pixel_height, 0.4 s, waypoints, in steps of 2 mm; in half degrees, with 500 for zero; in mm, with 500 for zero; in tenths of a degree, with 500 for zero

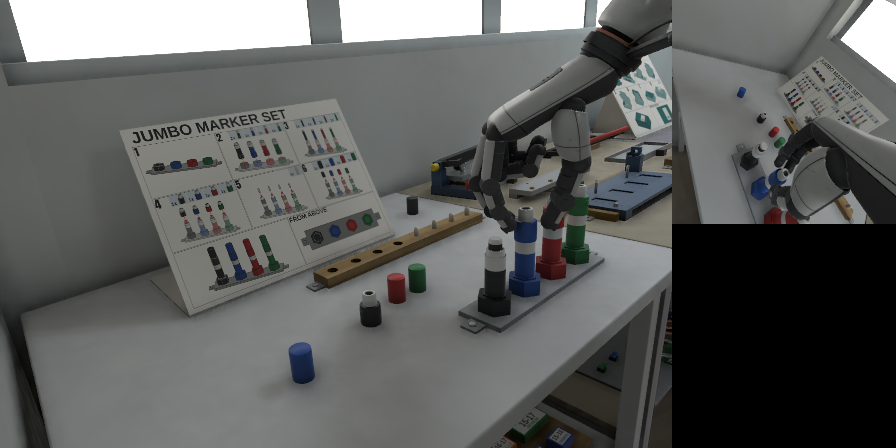R 230 200 561, 1 100 1, -95 0 32, 28, tips 22 42 177, 34 91 178, 9 92 178, -14 57 94, -30 55 85. Base. Camera 1167, -3 32 95, 100 10 0

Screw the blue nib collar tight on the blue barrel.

R527216481499443500501t500500500i500500500m500500500r500500499l500501500 B500500500
